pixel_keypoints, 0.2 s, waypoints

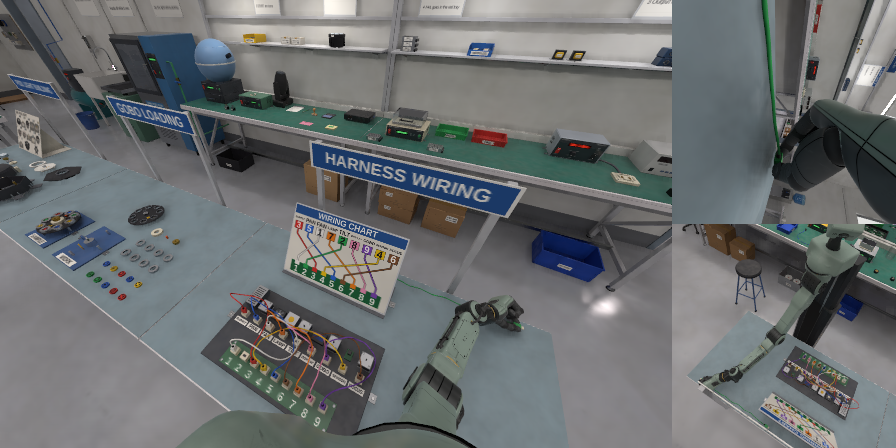R 649 360 852, 77 64 8, 47 -64 61, 2, tips 18 41 148, 22 70 150, 8 54 76, -13 51 68. Base. Head 46 42. Camera 1660, 0 -74 -67

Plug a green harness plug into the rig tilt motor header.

R661620470684653473684649466t502509498i501489496m500500500r500501499 E499500
